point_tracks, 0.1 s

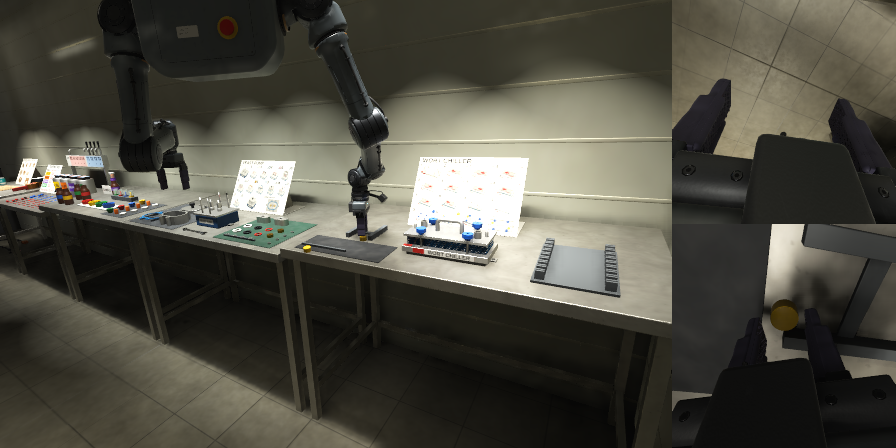R 103 25 1438, 8 95 30, 24 -31 92, 38. L -613 -144 1425, 7 95 30, 94 3 -34, 94. Base. Camera 505, -8 -95 -30
0: (359.9, 199.3, 1.402)
1: (360.4, 232.1, 1.411)
2: (363.1, 227.1, 1.465)
10: (167.4, 153.4, 1.389)
11: (186.1, 185.1, 1.405)
12: (162.3, 185.1, 1.444)
base: (0.000, 0.000, 0.000)

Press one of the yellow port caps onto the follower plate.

0: (360.4, 203.8, 1.406)
1: (360.9, 236.4, 1.416)
2: (363.6, 231.2, 1.470)
10: (167.4, 153.3, 1.389)
11: (186.1, 185.0, 1.405)
12: (162.2, 185.1, 1.444)
